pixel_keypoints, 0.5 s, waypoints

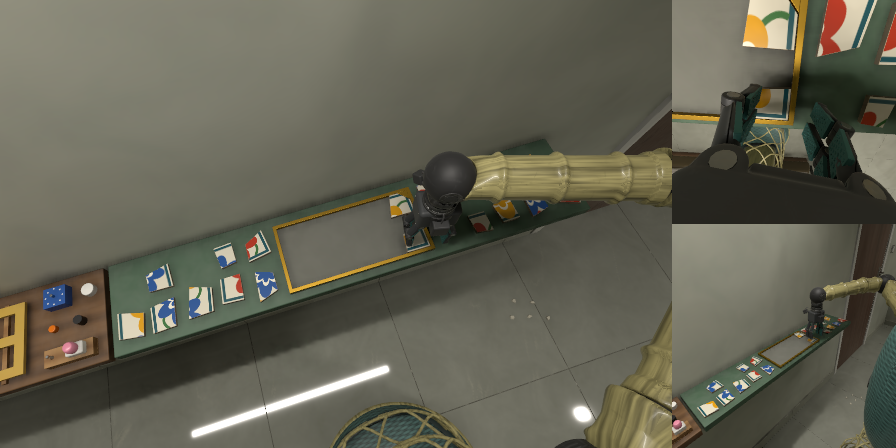R 199 18 872, 4 41 91, 100 -9 0, 65. Base. Camera 856, -4 -41 -91

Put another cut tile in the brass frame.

R651443496617474506652495486 B500500500
